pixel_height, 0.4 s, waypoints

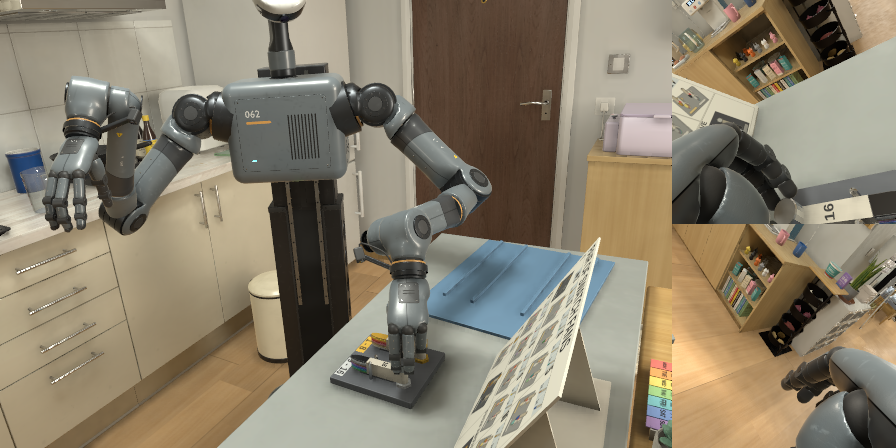R -469 271 900, 1 100 0, -9 0 -100, 96, tips 17 -13 122, 29 106 123, 6 107 125, -18 107 121. L 74 531 759, 0 100 0, 10 0 100, 28, tips 16 -24 123, 26 -69 125, 6 -69 125, -13 -42 58. Base. Camera 596, -3 34 94, 100 7 0

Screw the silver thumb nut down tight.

R090211325t500500500 L400359066499407499503t500501500i501498500m500499500r500502507 B500500499
